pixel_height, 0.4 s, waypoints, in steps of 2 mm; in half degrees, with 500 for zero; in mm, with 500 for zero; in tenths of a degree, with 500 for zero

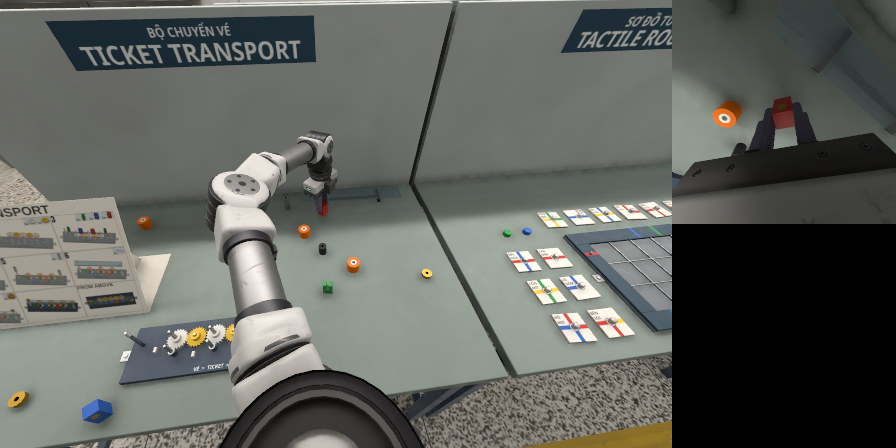R -46 590 654, 0 100 1, 59 -1 81, 25. Base. Camera 1471, 0 72 69, 100 0 0

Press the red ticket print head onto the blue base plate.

R320186479500500500476 B500500500
